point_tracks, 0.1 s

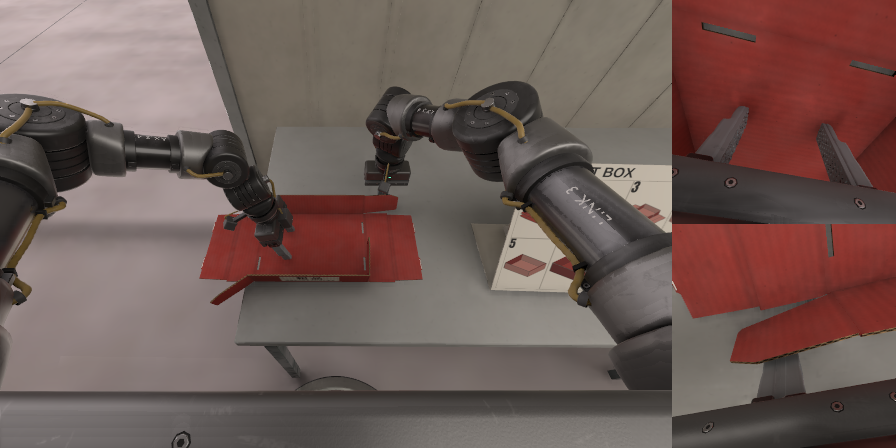R 129 -74 815, 0 58 82, -100 0 0, 0. L -123 45 738, 26 56 79, 1 -82 57, 72. Base. Head 0 55. Camera 1446, 0 -57 -82
0: (387.0, 165.2, 0.717)
1: (384.2, 196.7, 0.815)
2: (377.2, 196.7, 0.815)
10: (265.9, 213.1, 0.643)
11: (288.8, 225.7, 0.764)
12: (285.1, 256.3, 0.711)
base: (0.000, 0.000, 0.000)
head: (-0.002, 0.959)

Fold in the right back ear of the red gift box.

0: (393.6, 174.1, 0.701)
1: (389.9, 205.0, 0.799)
2: (382.7, 204.9, 0.799)
10: (266.5, 214.8, 0.648)
11: (289.1, 227.1, 0.769)
12: (285.4, 257.7, 0.716)
